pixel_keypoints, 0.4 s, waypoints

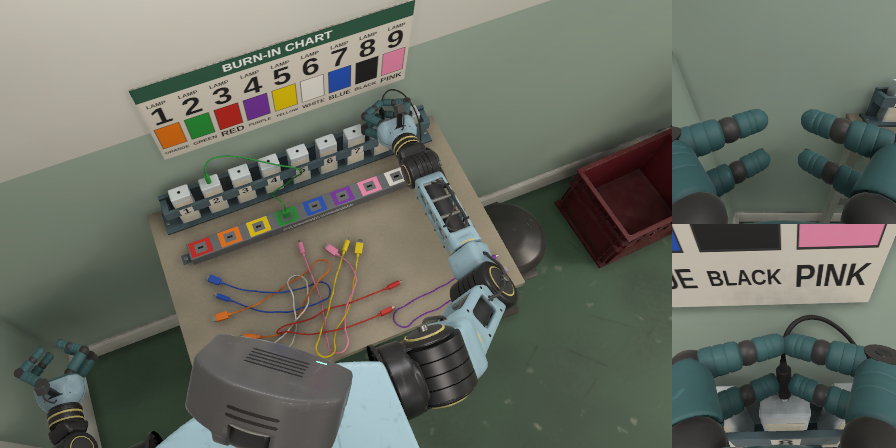R 99 -272 1392, -35 -72 60, 93 -33 15, 0, tips 19 -6 108, 19 6 108, -19 11 108, -19 -11 108. L -540 227 1166, -36 -81 47, 93 -34 14, 22, tips 19 19 109, 19 -19 109, -19 -19 109, -19 19 109. Base. Camera 2125, -1 -41 -91

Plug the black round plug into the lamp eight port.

R562371503538323503546319503t500505497i500492495m500493496r500507495 L228763500228670500210680500i500500500m500500500r500500500
